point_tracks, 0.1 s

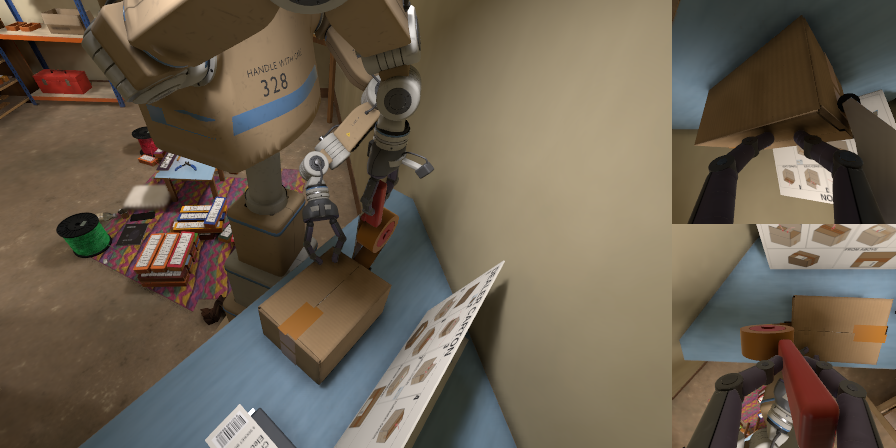R 90 -44 640, -3 68 73, -66 54 -53, 15, tips 0 -7 145, 0 25 146. L -23 85 764, 15 99 -8, 97 -13 21, 22, tips 0 19 147, 0 -19 147. Base. Camera 741, 7 -71 -70
0: (386.6, 154.0, 0.552)
1: (382.6, 198.0, 0.649)
2: (372.7, 206.4, 0.630)
3: (0.000, -0.007, 0.145)
4: (0.000, 0.025, 0.146)
10: (319.1, 209.8, 0.774)
11: (334.1, 255.3, 0.769)
12: (317.8, 257.8, 0.760)
13: (0.000, 0.019, 0.147)
14: (0.000, -0.019, 0.147)
base: (0.000, 0.000, 0.000)

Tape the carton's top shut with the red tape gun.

0: (386.6, 147.0, 0.535)
1: (381.2, 194.0, 0.630)
2: (375.5, 199.0, 0.620)
3: (0.000, 0.019, 0.128)
4: (0.000, -0.011, 0.130)
10: (319.5, 210.7, 0.777)
11: (334.5, 256.0, 0.773)
12: (317.3, 258.6, 0.763)
13: (0.000, 0.020, 0.147)
14: (0.000, -0.021, 0.148)
